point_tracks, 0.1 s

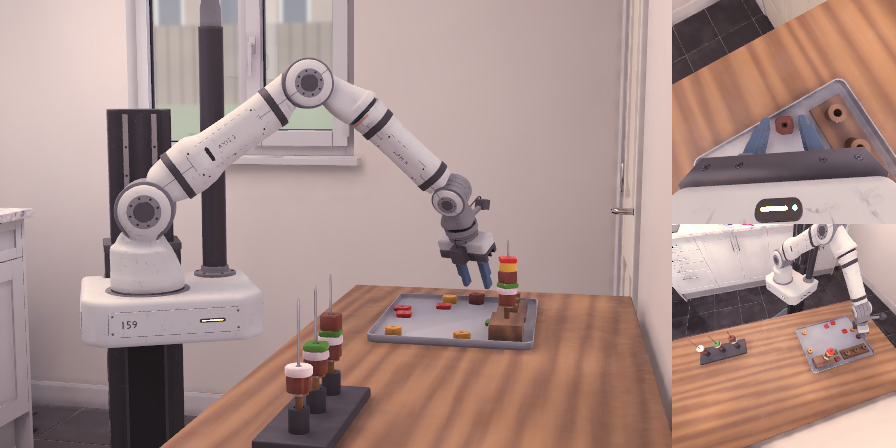R 304 123 2075, 30 82 49, 79 8 -61, 41. Base. Camera 432, 0 -99 -12
0: (462.8, 235.0, 2.016)
1: (463.7, 278.4, 2.094)
2: (488.4, 281.7, 2.056)
base: (0.000, 0.000, 0.000)

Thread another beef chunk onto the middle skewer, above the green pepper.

0: (462.8, 242.6, 2.018)
1: (464.8, 285.8, 2.095)
2: (488.0, 289.1, 2.059)
